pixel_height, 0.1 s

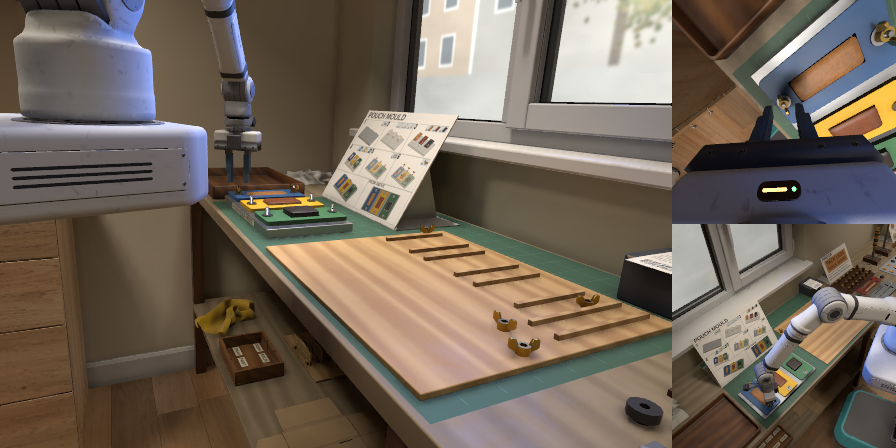R -247 191 1202, 0 100 0, 99 0 -10, 32. Base. Camera 270, 1 24 97, 100 -5 0

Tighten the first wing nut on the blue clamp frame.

R238182065500501500500 B500500500
